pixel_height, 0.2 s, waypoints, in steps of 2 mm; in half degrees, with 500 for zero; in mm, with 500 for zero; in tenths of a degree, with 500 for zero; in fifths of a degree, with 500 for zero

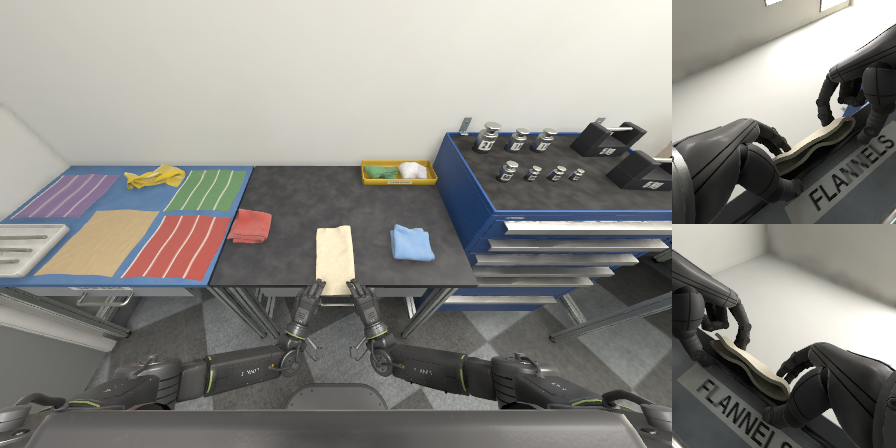R 48 656 288, -35 36 86, -13 -93 34, 37, tips 13 12 105, 20 62 105, 6 62 106, -8 34 56, -17 33 50. L -47 657 288, 34 37 86, -13 93 -34, 34, tips 13 -17 104, 20 -63 105, 5 -64 105, -8 -34 55, -18 -33 50. Base. Head 0 50. Camera 1448, 0 77 64, 100 0 0

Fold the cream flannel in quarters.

R351286400485500494484t499508500i500492500m500490499r500499500l499501500 L319287400485500506487t500494500i500508500m500507500r500500499l500500500 B500501500 E501500
